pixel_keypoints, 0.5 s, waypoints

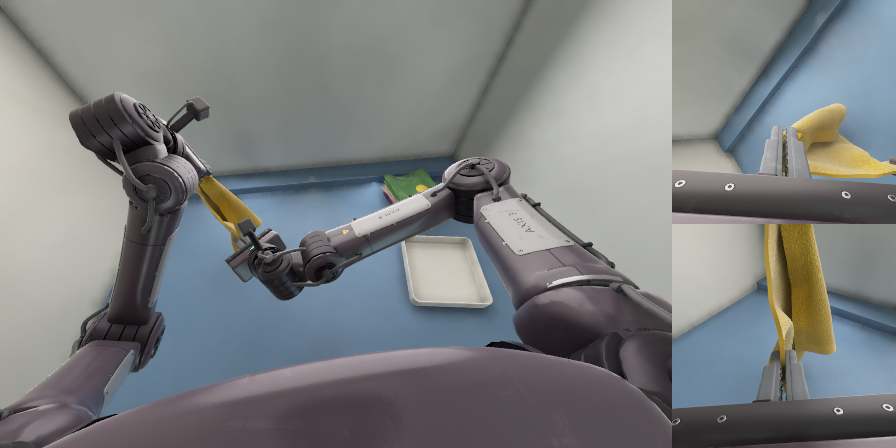R -230 40 544, -66 -24 71, 68 -60 42, 3. L -291 -125 489, -10 -3 99, 62 78 9, 3. Base. Camera 688, 0 -59 -81

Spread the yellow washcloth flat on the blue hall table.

R446517422416521439425506448 L329405523370432518359421518 B500500500
